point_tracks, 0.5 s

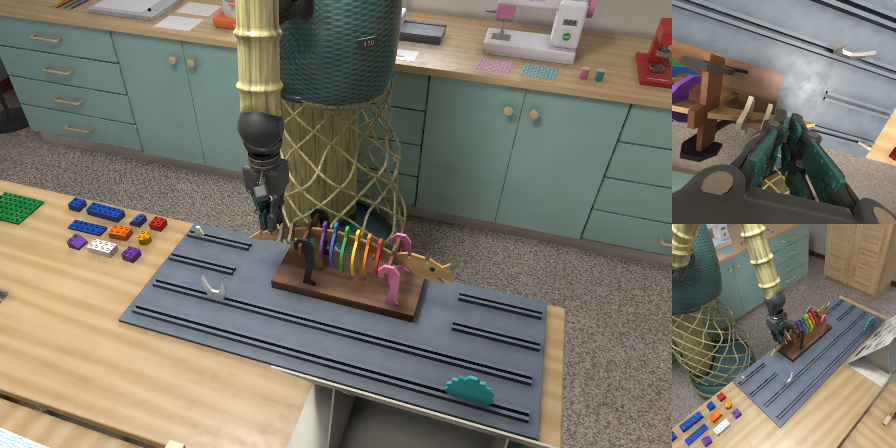R -140 -12 1204, 0 75 66, -95 -21 24, 6. Base. Camera 935, -1 -75 -66
0: (265.2, 172.5, 1.124)
1: (275.5, 218.8, 1.200)
2: (264.6, 216.3, 1.207)
base: (0.000, 0.000, 0.000)

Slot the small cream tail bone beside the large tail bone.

0: (266.3, 176.9, 1.132)
1: (275.0, 222.6, 1.208)
2: (266.5, 220.6, 1.213)
